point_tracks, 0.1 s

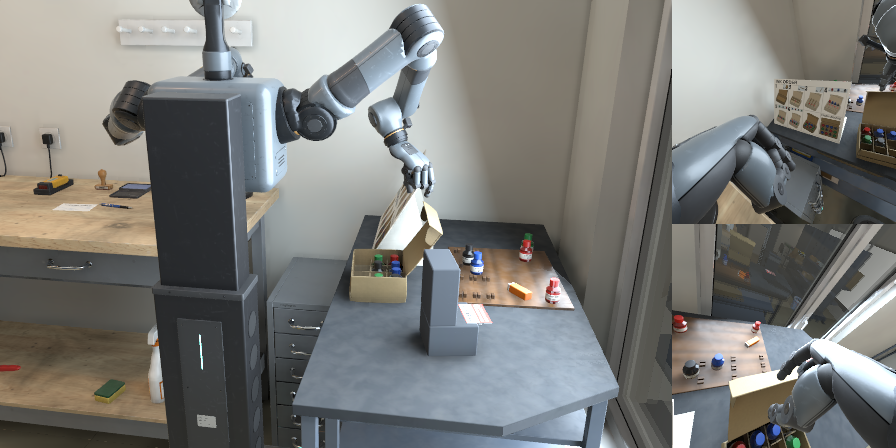R 218 -90 1649, 5 90 43, 66 29 -69, 21, tips 17 20 124, 26 72 125, 6 44 74, -13 41 67. L -191 -283 1809, 14 99 4, -74 13 -66, 0, tips 24 -44 80, 23 -47 124, 6 -44 75, -13 -40 67. Base. Camera 723, 0 -94 -33
0: (416.6, 146.8, 1.597)
1: (410.8, 187.5, 1.663)
2: (422.3, 191.4, 1.635)
3: (0.017, 0.020, 0.124)
4: (0.026, 0.072, 0.125)
5: (0.006, 0.044, 0.074)
6: (-0.013, 0.041, 0.067)
10: (264.1, 86.1, 1.805)
11: (267.2, 126.9, 1.803)
12: (272.7, 126.7, 1.816)
13: (0.024, -0.044, 0.080)
14: (0.023, -0.047, 0.124)
15: (0.006, -0.044, 0.075)
16: (-0.013, -0.040, 0.067)
base: (0.000, 0.000, 0.000)

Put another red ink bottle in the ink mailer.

0: (435.0, 137.6, 1.644)
1: (429.0, 181.1, 1.688)
2: (442.9, 182.0, 1.666)
5: (0.006, 0.044, 0.075)
6: (-0.013, 0.041, 0.066)
10: (264.9, 86.2, 1.806)
11: (267.9, 127.0, 1.804)
12: (273.4, 126.8, 1.817)
13: (0.023, -0.044, 0.081)
14: (0.023, -0.048, 0.124)
